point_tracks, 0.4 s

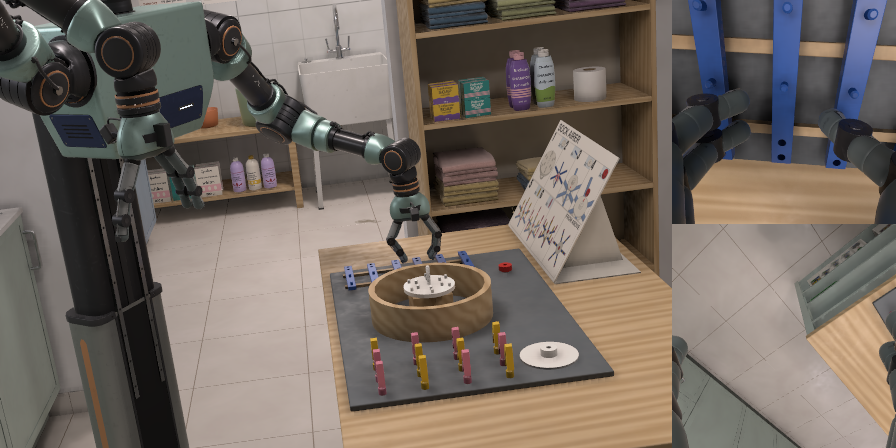R -253 -14 1330, 12 95 30, 53 -32 79, 126, tips 0 -75 146, 12 74 147, -12 74 147. L 187 68 2142, 18 94 30, -98 19 1, 45, tips 0 32 145, 12 -31 147, -12 -31 147. Base. Camera 789, -12 -95 -30
0: (142.6, 131.1, 1.294)
1: (121.3, 229.6, 1.273)
2: (190.9, 197.9, 1.388)
3: (0.000, -0.075, 0.146)
4: (0.012, 0.074, 0.147)
5: (-0.012, 0.074, 0.147)
10: (408.0, 203.6, 2.106)
11: (402.3, 255.4, 2.142)
12: (430.3, 250.1, 2.142)
13: (0.000, 0.032, 0.145)
14: (0.012, -0.031, 0.147)
15: (-0.012, -0.031, 0.147)
base: (0.000, 0.000, 0.000)

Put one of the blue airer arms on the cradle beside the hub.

0: (142.6, 131.0, 1.294)
1: (121.4, 229.5, 1.273)
2: (190.9, 197.8, 1.388)
10: (408.3, 206.2, 2.109)
11: (403.9, 257.8, 2.145)
12: (429.9, 252.6, 2.144)
13: (0.000, 0.028, 0.145)
14: (0.012, -0.027, 0.147)
15: (-0.012, -0.027, 0.147)
